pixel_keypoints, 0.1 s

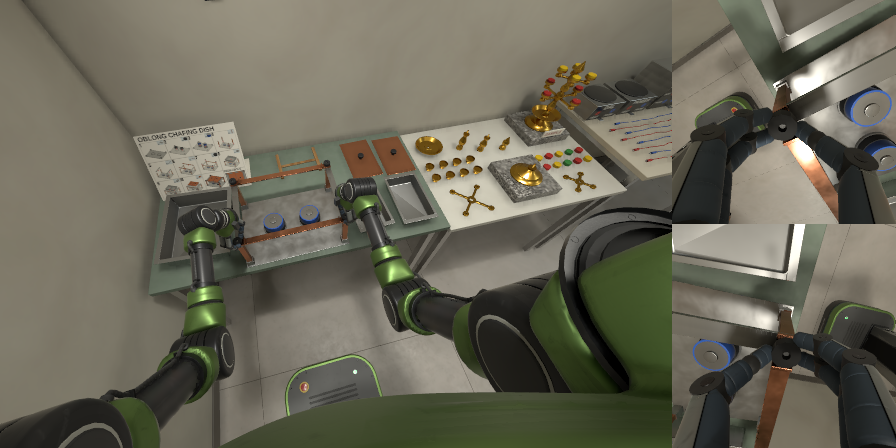R 35 -30 996, 0 53 85, 53 71 -45, 20, tips 0 -18 144, 12 18 146, -12 19 146. L -348 58 939, 0 54 84, 33 -80 51, 19, tips 0 18 144, 12 -20 146, -12 -16 145. Base. Camera 1026, 0 -53 -85

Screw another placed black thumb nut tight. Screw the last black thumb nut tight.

R509457498506483496510490502t500528486i500478491m500477491 L390496500403518496399526505t500472486i500526488m500520492 B500500500
